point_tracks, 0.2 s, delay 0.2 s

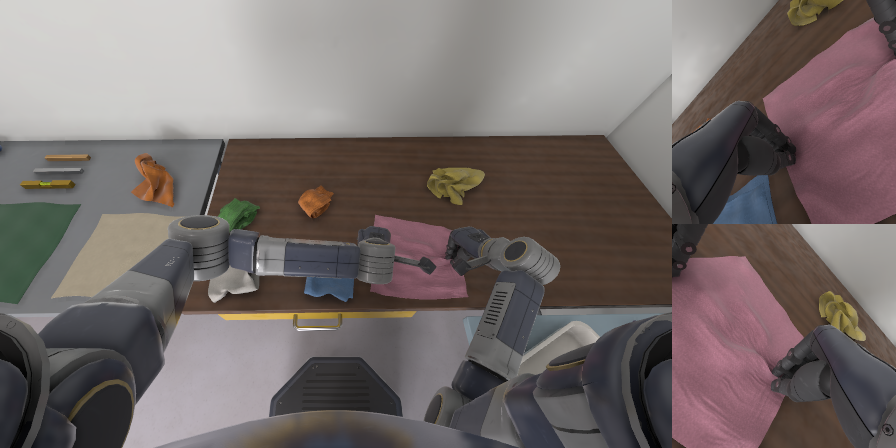R 305 87 720, 0 54 84, -21 -82 53, 0, tips 14 36 126, 22 51 126, 4 50 127, -12 47 122, -28 49 109. L 108 85 721, 1 53 85, -19 83 -52, 0, tips 14 -39 126, 21 -50 125, 4 -48 126, -13 -48 122, -28 -50 109. Base. Head 0 57. Camera 1469, 0 -54 -84
0: (469.9, 232.9, 0.619)
1: (452.8, 259.5, 0.714)
2: (449.5, 252.8, 0.725)
3: (0.014, 0.036, 0.126)
4: (0.022, 0.051, 0.126)
5: (0.004, 0.050, 0.127)
6: (-0.012, 0.047, 0.122)
7: (-0.028, 0.049, 0.109)
10: (382.3, 232.2, 0.620)
11: (375.5, 258.6, 0.716)
12: (376.4, 251.8, 0.726)
13: (0.014, -0.039, 0.126)
14: (0.021, -0.050, 0.125)
15: (0.004, -0.048, 0.126)
16: (-0.013, -0.048, 0.122)
17: (-0.028, -0.050, 0.109)
base: (0.000, 0.000, 0.000)
head: (-0.001, 1.001)

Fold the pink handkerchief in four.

0: (469.2, 233.5, 0.621)
1: (452.1, 260.0, 0.717)
2: (448.8, 253.2, 0.728)
3: (0.021, 0.081, 0.100)
4: (0.018, 0.026, 0.113)
5: (0.005, 0.036, 0.119)
10: (381.9, 232.5, 0.622)
11: (375.1, 258.7, 0.719)
12: (375.9, 252.0, 0.729)
13: (0.020, -0.086, 0.101)
14: (0.018, -0.025, 0.113)
15: (0.005, -0.036, 0.119)
17: (-0.028, -0.049, 0.109)
